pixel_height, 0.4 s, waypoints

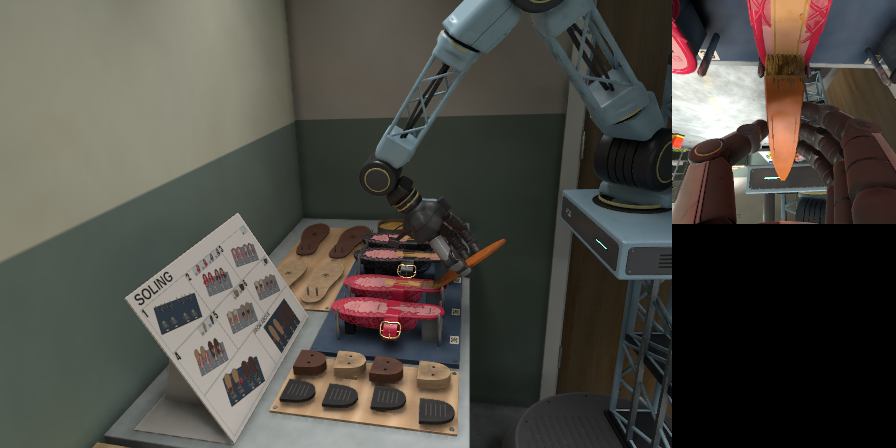R 261 474 1037, 64 76 -9, 22 -7 97, 37, tips 0 -31 175, 30 29 178, 0 29 178, -30 29 178. Camera 604, -2 33 94, 100 6 0

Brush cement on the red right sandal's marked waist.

R460255151500500499485t500523492i500486496m500485496r500487496
